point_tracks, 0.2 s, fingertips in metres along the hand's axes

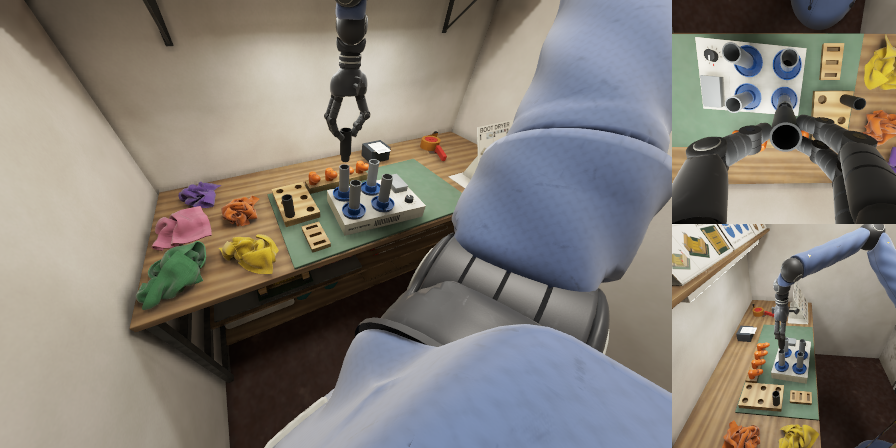R 35 -304 740, -2 71 70, -94 23 -25, 29, tips 0 -26 176, 15 25 178, -15 25 177. Base. Head -46 44. Camera 629, 0 -72 -70
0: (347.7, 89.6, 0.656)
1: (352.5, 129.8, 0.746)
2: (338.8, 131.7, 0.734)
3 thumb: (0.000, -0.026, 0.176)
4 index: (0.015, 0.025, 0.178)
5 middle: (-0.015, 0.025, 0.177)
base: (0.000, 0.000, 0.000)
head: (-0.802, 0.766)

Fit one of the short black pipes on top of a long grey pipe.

0: (363.4, 86.0, 0.667)
1: (364.7, 126.4, 0.755)
2: (355.3, 127.6, 0.747)
3 thumb: (0.000, -0.009, 0.169)
4 index: (0.015, 0.010, 0.173)
5 middle: (-0.015, 0.012, 0.174)
